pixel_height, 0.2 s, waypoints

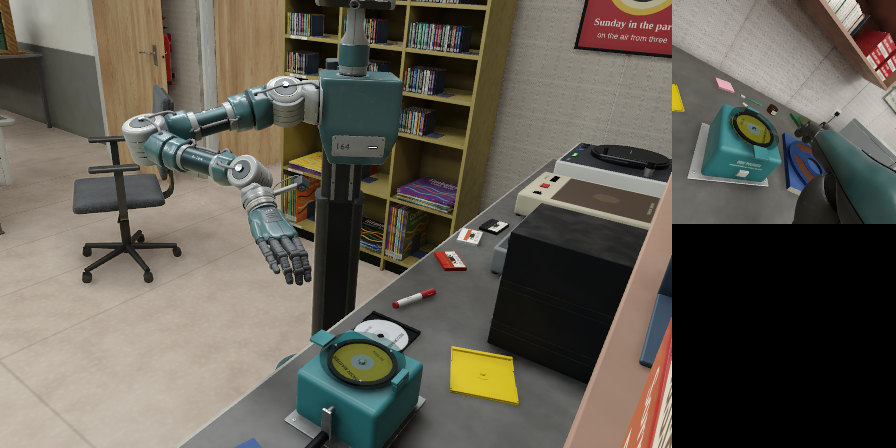R -63 482 820, 17 94 -29, 42 -34 -84, 96, tips 15 -36 106, 21 130 107, 5 131 108, -12 131 104, -30 125 84. Camera 662, 2 41 91, 100 -5 0

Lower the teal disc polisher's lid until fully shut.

done
